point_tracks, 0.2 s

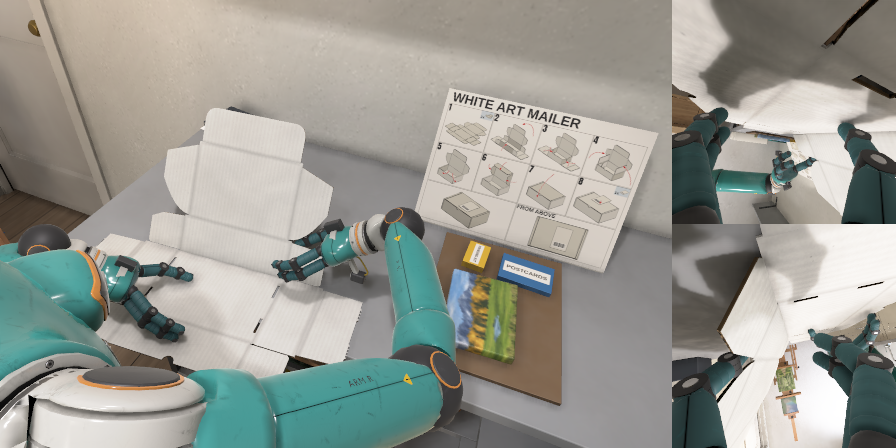R -85 62 877, -83 23 50, -34 50 -80, 71, tips 0 -48 146, 12 40 147, -12 40 147. L -286 143 840, 77 46 44, -11 -59 80, 122, tips 0 70 146, 12 -69 147, -12 -69 146. Base. Camera 1503, 5 -74 -67
0: (343.5, 242.4, 0.817)
1: (300.1, 242.8, 0.913)
2: (280.2, 269.2, 0.841)
3: (0.000, -0.048, 0.146)
4: (0.012, 0.040, 0.147)
5: (-0.012, 0.040, 0.147)
10: (114.1, 274.5, 0.787)
11: (184.6, 274.7, 0.897)
12: (171.9, 331.5, 0.783)
13: (0.000, 0.070, 0.146)
14: (0.012, -0.069, 0.147)
15: (-0.012, -0.069, 0.146)
base: (0.000, 0.000, 0.000)

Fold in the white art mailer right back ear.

0: (343.7, 238.7, 0.820)
1: (302.5, 245.8, 0.915)
2: (288.3, 269.8, 0.860)
3: (0.000, -0.045, 0.146)
4: (0.012, 0.038, 0.147)
5: (-0.012, 0.038, 0.147)
10: (115.0, 277.7, 0.796)
11: (183.2, 281.3, 0.907)
12: (171.1, 334.7, 0.789)
13: (0.000, 0.070, 0.145)
14: (0.012, -0.068, 0.146)
